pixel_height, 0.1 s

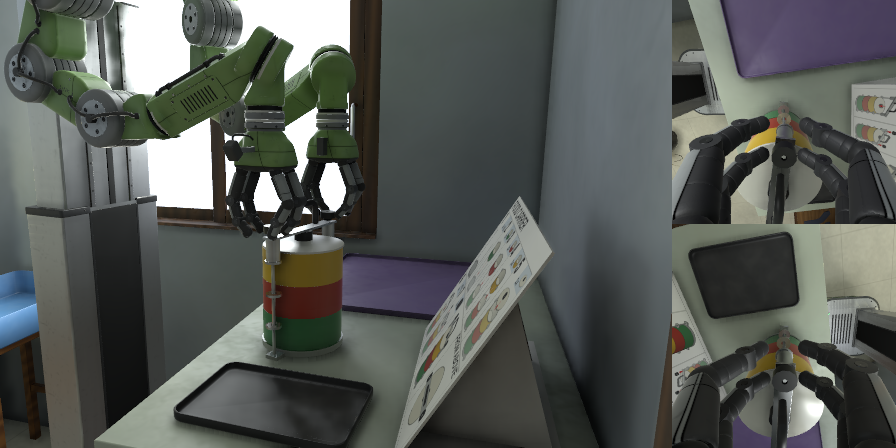R -107 158 793, 0 100 0, -90 0 43, 29, tips 19 -23 146, 18 23 147, -18 23 147, -18 -23 146. L -6 157 969, 0 100 0, 90 -1 -44, 29, tips 18 23 146, 18 -23 146, -18 -23 147, -18 23 146. Base. Camera 384, 0 19 98, 100 -1 0

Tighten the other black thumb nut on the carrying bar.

R271227226499438499497t500502500i500497500m500497500r500503500 L326208226501438501497t500497500i500502500m500503500r500498500 B500500500
